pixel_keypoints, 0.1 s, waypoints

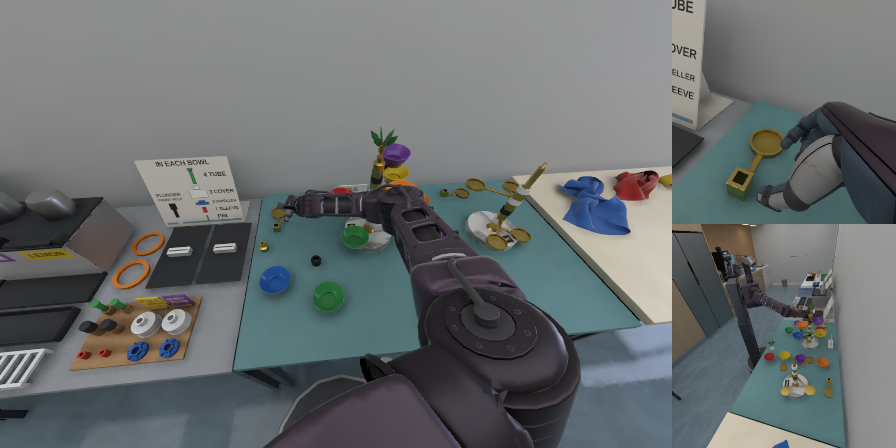R -179 -34 791, -53 55 64, -10 -80 60, 28, tips 13 11 105, 13 68 105, 5 36 62, -8 34 55, -18 33 51. Base. Head -36 49. Camera 660, 0 -65 -76

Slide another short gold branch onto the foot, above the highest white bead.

R462456510447493513448481505t500509499i500492499m500500500l500500499 B500501500 E504500
